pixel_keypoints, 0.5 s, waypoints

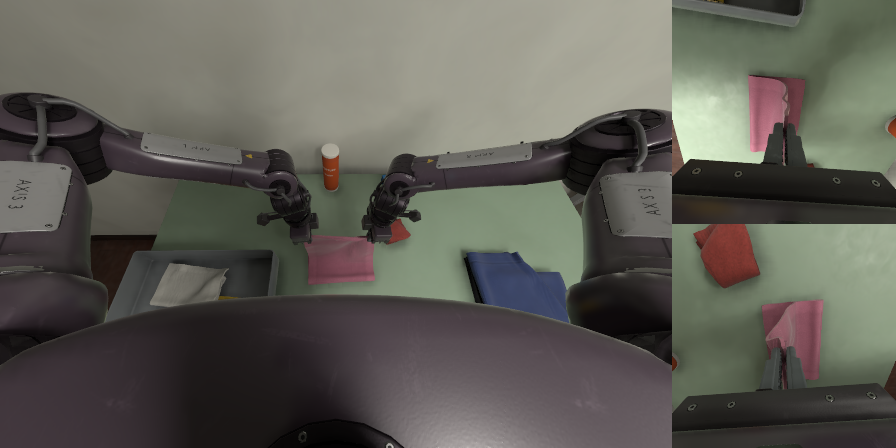R 110 40 712, -10 47 88, 7 88 -46, 6. L -84 39 684, 10 46 88, -6 -88 46, 3. Base. Head 0 62. Camera 842, 0 -47 -88

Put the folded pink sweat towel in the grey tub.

R541484561531506551531513558 L464483564473506553473513560 B500500500
